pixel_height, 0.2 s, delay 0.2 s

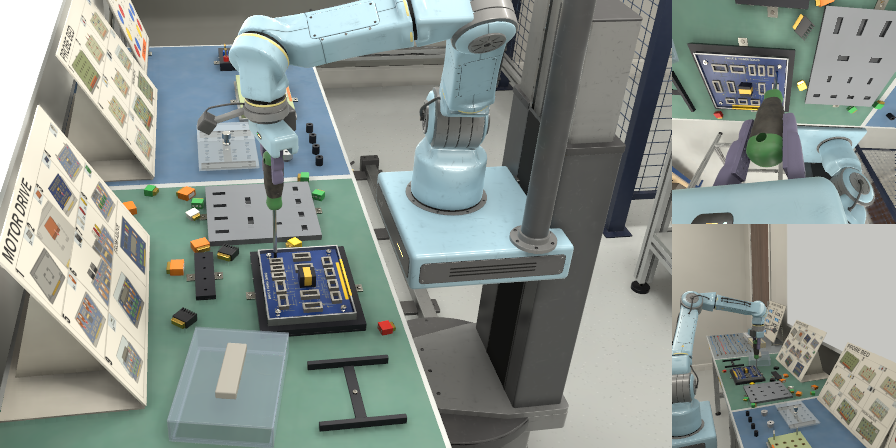R -83 659 1184, 4 100 1, -42 1 91, 31. Base. Camera 852, 2 54 84, 100 -4 0

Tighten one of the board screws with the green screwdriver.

R269166191500529500470 B500500500
